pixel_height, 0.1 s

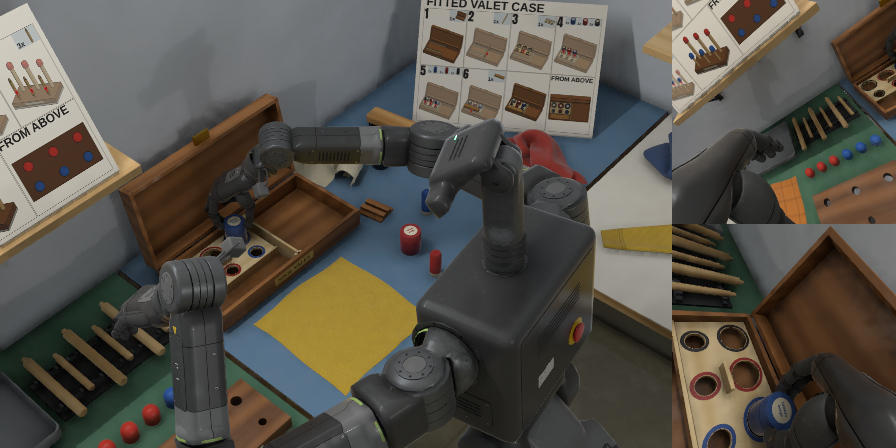R -278 1416 1496, 0 100 1, -100 0 8, 36, tips 16 19 125, 24 71 126, 6 70 125, -10 43 56, -22 42 51. L -305 1139 955, 0 100 0, 81 0 -58, 96, tips 15 12 123, 21 -106 124, 4 -106 125, -13 -107 122, -28 -104 102. Base. Camera 1496, -3 69 72, 100 5 0

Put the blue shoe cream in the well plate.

R233223073500500500485t501514498i499493499m500492497r500500500l500500500 L166338356500500500500 B500500500
